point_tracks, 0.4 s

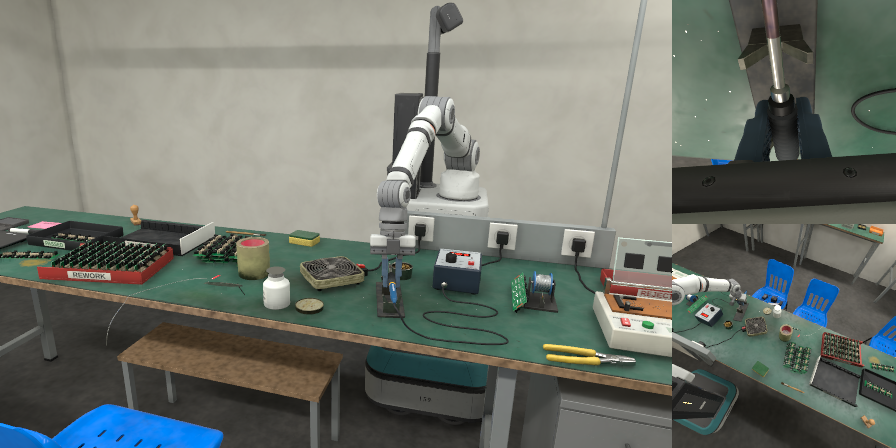R 141 149 1226, -2 100 6, 100 2 -6, 19. Base. Camera 569, 0 -95 -30
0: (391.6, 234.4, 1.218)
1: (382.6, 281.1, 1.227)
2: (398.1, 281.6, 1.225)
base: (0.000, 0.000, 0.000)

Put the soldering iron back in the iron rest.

0: (390.9, 245.2, 1.227)
1: (385.6, 291.6, 1.235)
2: (393.5, 291.9, 1.234)
